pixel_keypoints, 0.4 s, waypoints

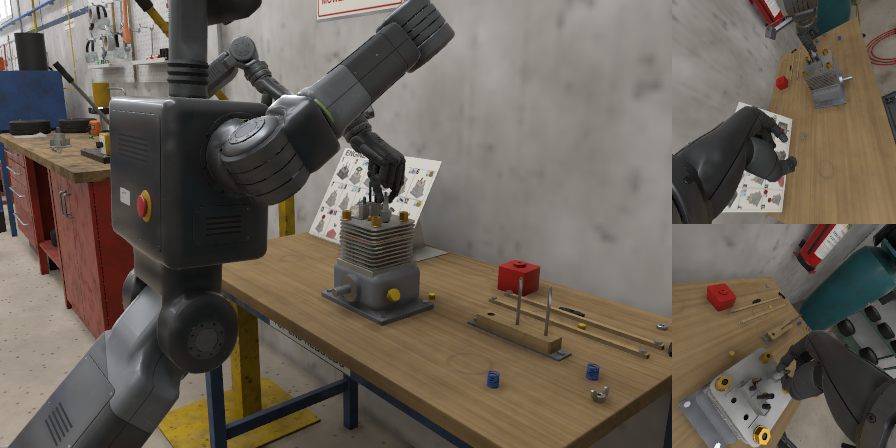R 104 -55 1174, 1 97 25, 86 12 -49, 0, tips 4 41 121, 19 53 124, 6 44 63, -10 41 57, -21 41 51. L -146 -239 1450, 1 97 24, -92 -9 38, 15, tips 15 -26 124, 15 -68 125, 7 -43 74, -10 -40 66, -22 -39 60. Base. Camera 1233, -1 -97 -24

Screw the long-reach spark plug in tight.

R549373497547457501549461493t512508498i498492496m500501499r499502499l500500500 L441287498438360497447359499t500500500i500500500m500500500r500500500l500500500 B500500500
